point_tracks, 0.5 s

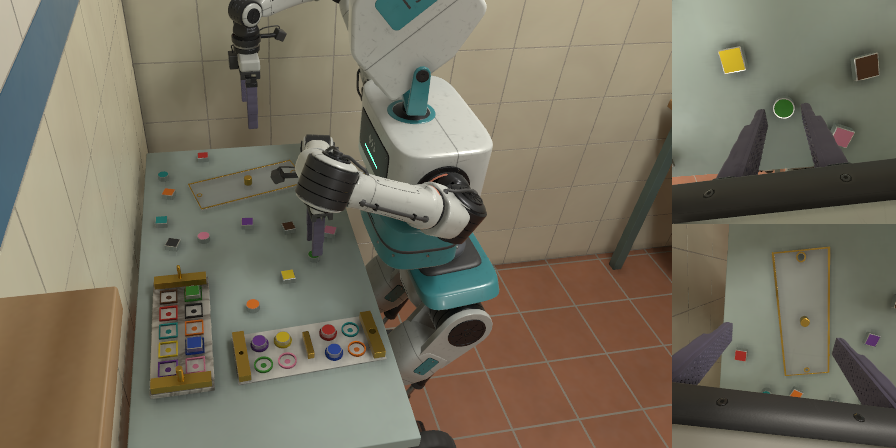R -223 -295 1597, -5 76 64, 23 64 -74, 128. L -50 44 1443, -5 77 64, -24 -63 74, 44. Base. Camera 1014, 5 -76 -64
0: (246.6, 65.9, 1.520)
1: (245.1, 95.1, 1.651)
2: (252.2, 123.8, 1.542)
10: (315.0, 201.5, 1.366)
11: (310.7, 233.3, 1.466)
12: (316.6, 251.1, 1.419)
base: (0.000, 0.000, 0.000)

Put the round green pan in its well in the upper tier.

0: (246.6, 65.8, 1.520)
1: (245.2, 95.0, 1.651)
2: (252.3, 123.7, 1.542)
10: (314.1, 208.7, 1.376)
11: (310.0, 239.4, 1.477)
12: (315.9, 257.5, 1.431)
